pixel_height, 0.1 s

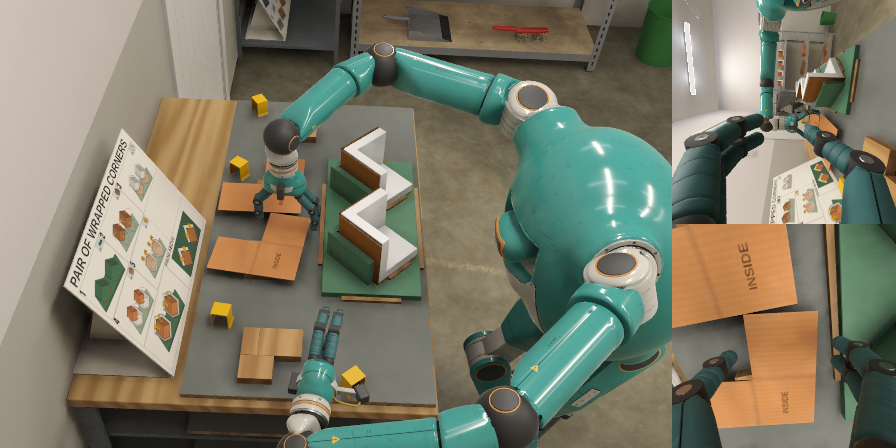R -63 1159 1154, 4 100 3, 99 -3 -16, 105, tips 0 -61 146, 12 60 147, -12 61 147. L 30 997 739, 19 1 98, -1 100 -1, 44, tips 0 31 145, 12 -30 146, -12 -30 147. Base. Camera 1228, 3 71 70, 100 -4 0

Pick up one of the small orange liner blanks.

R286224048500500500501t500499500i500500500m500500500 L330327231500500500499t500500500i500500500m500500500 B500500500
